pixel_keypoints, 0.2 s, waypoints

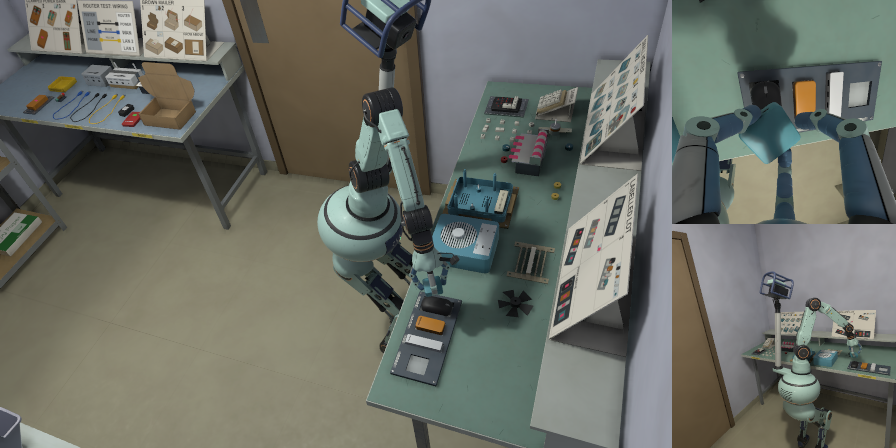R 302 197 1767, 26 83 49, -83 45 -32, 50, tips 0 -38 147, 20 11 143, -33 20 146. Base. Camera 1569, -18 -68 -71

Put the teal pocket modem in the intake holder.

R584574486598616484583627489t500512497i500500500m511487496 B500500500
